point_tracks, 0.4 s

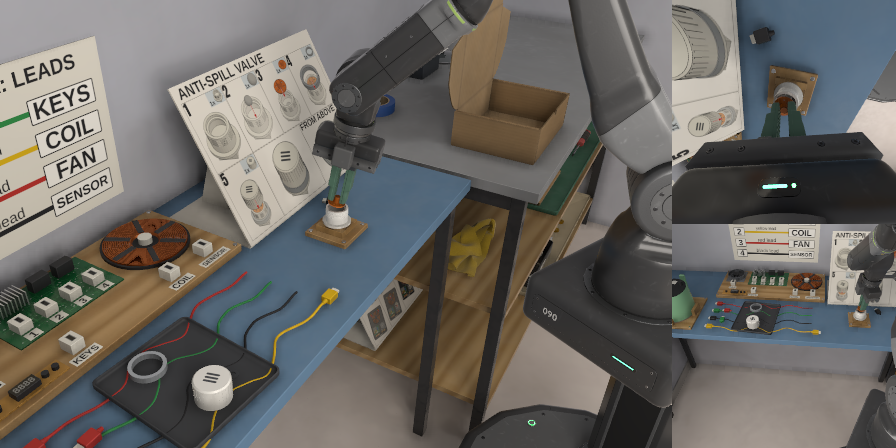R 4 -53 1135, -18 80 57, 94 31 -14, 11. Camera 644, 1 -84 -54
0: (350.8, 133.5, 1.067)
1: (329.4, 190.5, 1.137)
2: (345.6, 195.8, 1.133)

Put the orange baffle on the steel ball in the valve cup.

0: (350.7, 137.6, 1.071)
1: (332.0, 195.0, 1.141)
2: (342.6, 198.5, 1.138)
